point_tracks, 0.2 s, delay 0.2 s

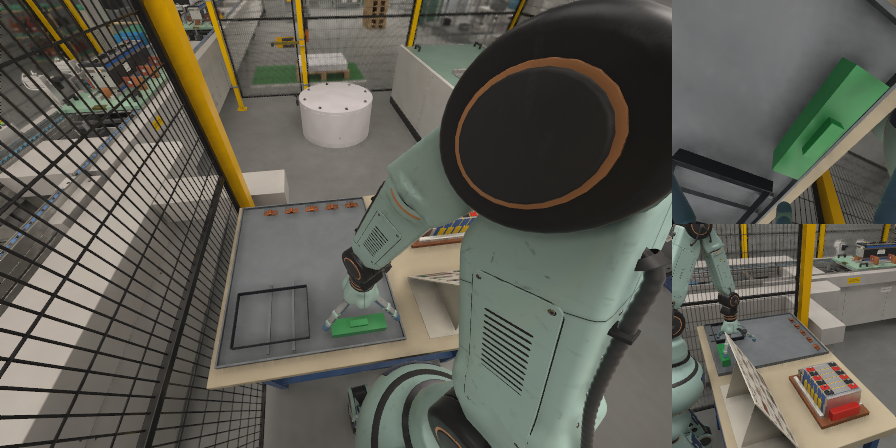R 61 226 638, 0 63 78, 13 77 -62, 142, tips 0 -109 127, 95 55 129, -95 55 129. Base. Camera 705, 0 -64 -77
0: (359.9, 284.9, 0.544)
1: (351.2, 276.2, 0.688)
2: (362.3, 333.0, 0.587)
3: (0.000, -0.109, 0.127)
4: (0.095, 0.055, 0.129)
5: (-0.095, 0.055, 0.129)
base: (0.000, 0.000, 0.000)

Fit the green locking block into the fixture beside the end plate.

0: (357.6, 291.0, 0.570)
1: (349.3, 282.5, 0.713)
2: (360.2, 337.6, 0.610)
3: (0.000, -0.103, 0.132)
4: (0.089, 0.051, 0.133)
5: (-0.089, 0.052, 0.133)
